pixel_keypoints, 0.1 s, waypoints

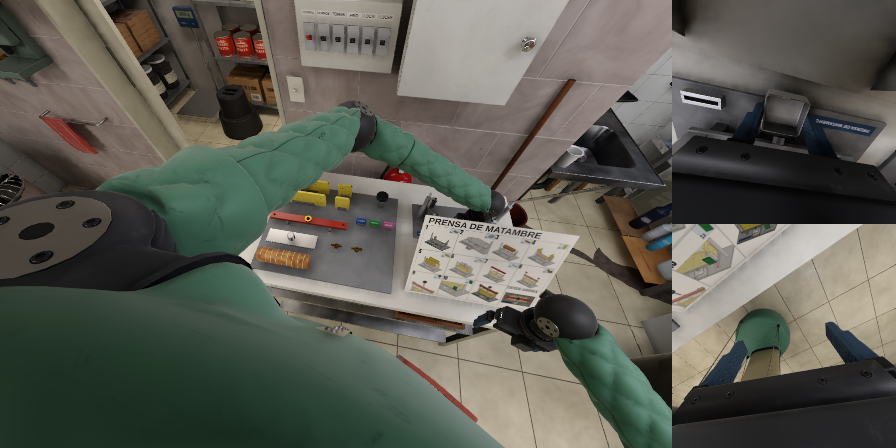R 434 291 634, 1 54 84, 88 40 -26, 110. L 479 48 932, 1 53 85, -99 -12 8, 54. Base. Head 29 57. Camera 856, -1 -54 -84

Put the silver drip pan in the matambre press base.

R693652500637644500689683500 L636487515613510513630514514 B500500500 E499499
